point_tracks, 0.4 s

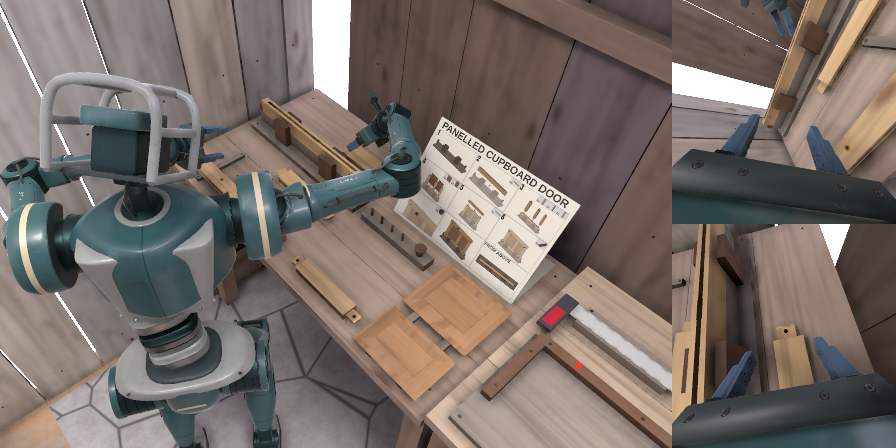R 78 -251 1646, -41 17 90, 75 -50 43, 82. L -314 -221 1487, 64 -22 73, -20 87 44, 67. Base. Camera 1170, 1 -66 -75
0: (380.2, 126.5, 1.539)
1: (348.5, 147.1, 1.624)
2: (373.1, 132.3, 1.669)
10: (181.8, 147.0, 1.399)
11: (217.6, 156.5, 1.506)
12: (221.0, 126.4, 1.468)
base: (0.000, 0.000, 0.000)

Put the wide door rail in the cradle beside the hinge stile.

0: (384.7, 131.4, 1.542)
1: (352.5, 151.2, 1.627)
2: (377.2, 136.8, 1.672)
10: (181.8, 147.1, 1.399)
11: (217.6, 156.5, 1.506)
12: (221.0, 126.4, 1.468)
